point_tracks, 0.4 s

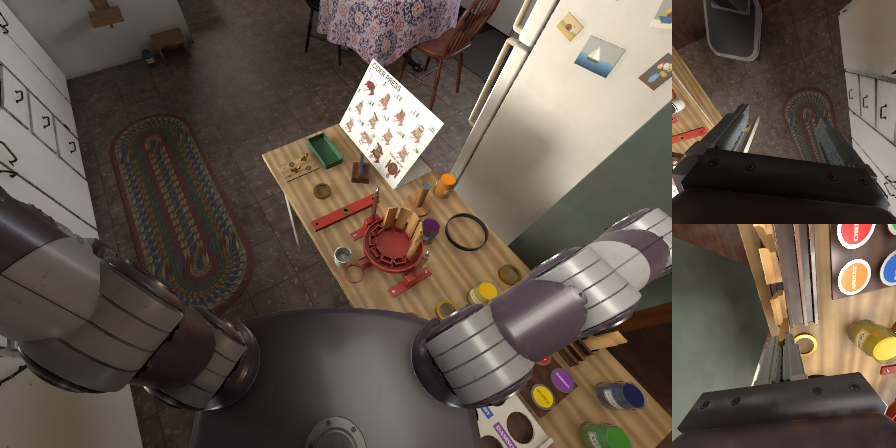R 649 149 850, 1 50 86, -88 41 -23, 7. L -438 121 608, 0 50 86, -100 0 0, 94. Base. Camera 958, 0 -50 -87
0: (597.0, 258.8, 0.746)
1: (568.7, 273.7, 0.853)
2: (562.0, 278.0, 0.847)
10: (73.4, 259.3, 0.504)
11: (89.4, 283.1, 0.608)
12: (146.1, 283.3, 0.608)
base: (0.000, 0.000, 0.000)

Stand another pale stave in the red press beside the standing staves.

0: (631.5, 240.2, 0.659)
1: (594.2, 260.1, 0.765)
2: (588.8, 263.6, 0.760)
10: (73.2, 259.4, 0.504)
11: (89.3, 283.1, 0.608)
12: (145.9, 283.3, 0.608)
